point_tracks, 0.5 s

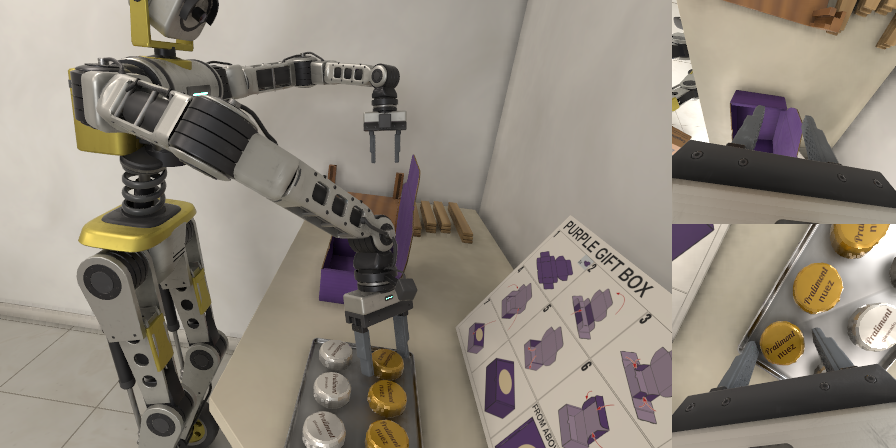R 82 222 694, 12 99 9, -77 15 -61, 73. L 131 -175 1122, 3 98 17, 99 -1 -12, 51. Base. Camera 1311, 10 -93 -35
0: (376.3, 286.7, 0.683)
1: (403.3, 348.0, 0.723)
2: (364.0, 367.5, 0.666)
10: (383.9, 111.3, 1.101)
11: (397.4, 157.2, 1.118)
12: (370.9, 157.8, 1.126)
base: (0.000, 0.000, 0.000)

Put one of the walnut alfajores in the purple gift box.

0: (376.2, 287.3, 0.683)
1: (399.5, 350.4, 0.717)
2: (368.2, 366.0, 0.672)
10: (383.8, 111.2, 1.101)
11: (397.4, 157.1, 1.118)
12: (370.8, 157.8, 1.126)
